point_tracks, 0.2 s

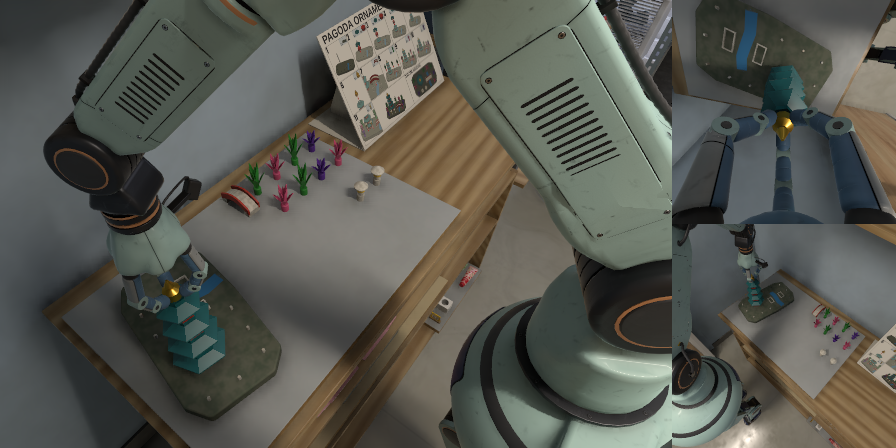R -226 90 624, -1 66 75, 57 62 -54, 18, tips 0 -18 146, 15 7 146, -15 8 146. Base. Camera 1516, 0 -66 -75
0: (143.1, 232.0, 0.534)
1: (165.1, 279.0, 0.635)
2: (175.6, 298.5, 0.614)
3: (0.000, -0.018, 0.146)
4: (0.015, 0.007, 0.146)
5: (-0.015, 0.008, 0.146)
base: (0.000, 0.000, 0.000)

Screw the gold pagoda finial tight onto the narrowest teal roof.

0: (142.4, 231.5, 0.535)
1: (171.4, 280.7, 0.633)
2: (169.5, 295.2, 0.617)
3: (0.000, -0.004, 0.139)
4: (0.004, -0.002, 0.139)
5: (-0.003, -0.003, 0.139)
